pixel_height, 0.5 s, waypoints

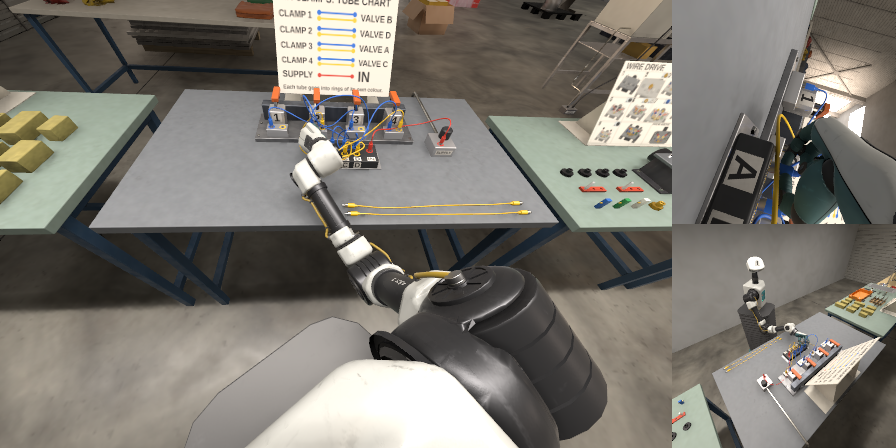R -23 453 658, 39 42 82, -89 -6 45, 1, tips 14 35 106, 19 56 108, 6 45 63, -10 43 56, -22 42 50. Base. Camera 503, 5 82 58, 100 -6 0

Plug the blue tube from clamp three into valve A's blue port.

R320140051500500500499t504506497i501494496m500499501r499499501l500499501 B500500500
